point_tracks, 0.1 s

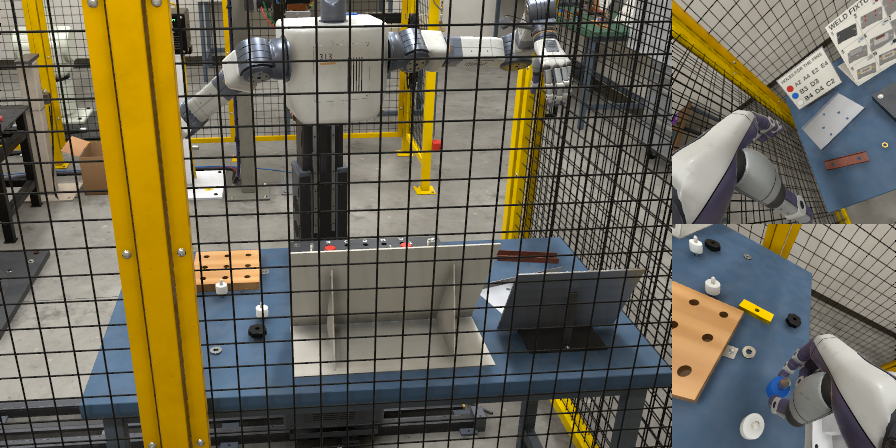R -467 51 1910, 18 90 40, -7 42 -91, 11, tips 15 28 124, 16 64 125, 7 44 66, -10 41 59, -21 40 54. L 528 -329 1872, 0 91 41, -16 -41 90, 96, tips 15 12 123, 21 -106 124, 4 -106 125, -13 -107 122, -28 -104 102. Base. Camera 910, 0 -91 -42
0: (142.0, 200.8, 1.862)
1: (157.1, 240.2, 1.924)
2: (153.6, 245.4, 1.895)
3: (0.015, 0.028, 0.124)
4: (0.016, 0.064, 0.125)
5: (0.007, 0.044, 0.066)
6: (-0.010, 0.041, 0.059)
7: (-0.021, 0.040, 0.054)
10: (547.5, 46.5, 1.823)
11: (532.6, 88.5, 1.925)
12: (551.5, 99.9, 1.820)
13: (0.015, 0.012, 0.123)
14: (0.021, -0.106, 0.124)
15: (0.004, -0.106, 0.125)
16: (-0.013, -0.107, 0.122)
17: (-0.028, -0.104, 0.102)
base: (0.000, 0.000, 0.000)

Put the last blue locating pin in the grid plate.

0: (158.8, 200.5, 1.838)
1: (173.3, 241.2, 1.895)
2: (171.3, 244.6, 1.877)
3: (0.017, 0.050, 0.117)
4: (0.018, 0.043, 0.118)
5: (0.007, 0.044, 0.064)
6: (-0.010, 0.041, 0.057)
7: (-0.021, 0.040, 0.052)
10: (547.5, 46.6, 1.823)
11: (532.7, 88.5, 1.924)
12: (551.5, 99.9, 1.820)
